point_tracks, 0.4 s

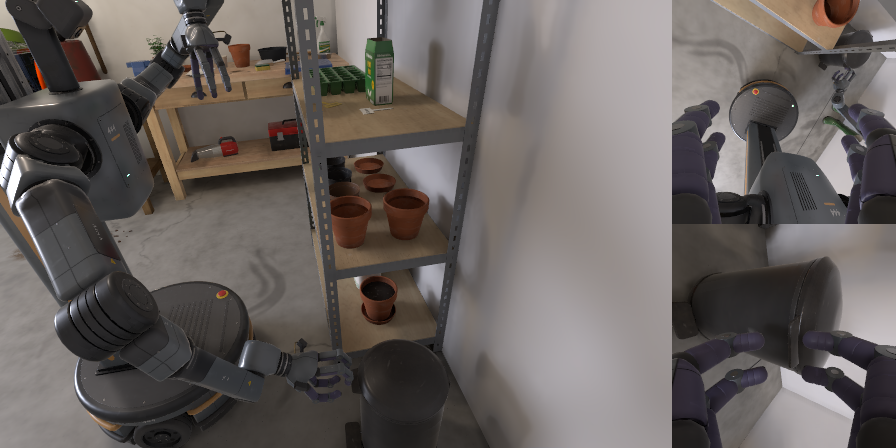R 28 441 962, 88 37 30, 48 -75 -45, 39, tips 22 -29 156, 22 29 156, -22 29 156, -22 -29 156. L -376 -408 1052, 16 93 32, 52 20 -83, 151, tips 22 88 176, 22 -88 176, -22 -88 176, -22 88 176. Camera 1249, -6 -84 -55
0: (306.5, 370.0, 0.926)
1: (340.0, 386.3, 0.975)
2: (350.4, 374.7, 0.949)
3: (0.022, -0.029, 0.156)
4: (0.022, 0.029, 0.156)
5: (-0.022, 0.029, 0.156)
6: (-0.022, -0.029, 0.156)
10: (201.2, 46.7, 1.013)
11: (219.1, 86.2, 0.981)
12: (206.4, 92.9, 1.123)
13: (0.022, 0.088, 0.176)
14: (0.022, -0.088, 0.176)
15: (-0.022, -0.088, 0.176)
16: (-0.022, 0.088, 0.176)

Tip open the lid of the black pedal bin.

0: (319.4, 370.0, 0.926)
1: (352.2, 386.1, 0.976)
2: (363.1, 374.5, 0.948)
4: (0.022, 0.030, 0.156)
5: (-0.022, 0.030, 0.156)
6: (-0.022, -0.030, 0.156)
10: (201.1, 47.0, 1.014)
11: (218.9, 86.4, 0.982)
12: (206.3, 93.1, 1.124)
